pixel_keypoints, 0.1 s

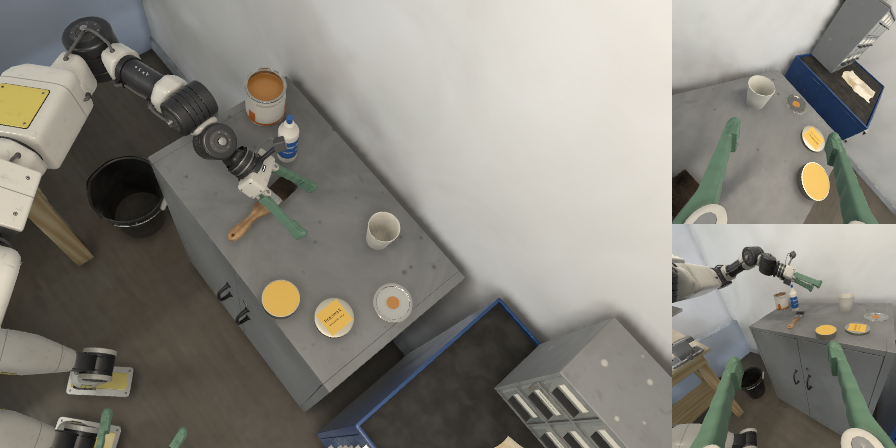R -350 368 1009, 18 -78 60, 96 28 6, 124. L -68 -32 1223, 70 53 48, -14 76 -63, 124. Camera 1309, 12 -37 -92

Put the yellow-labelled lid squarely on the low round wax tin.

R281883500 L437455512470538513482464510
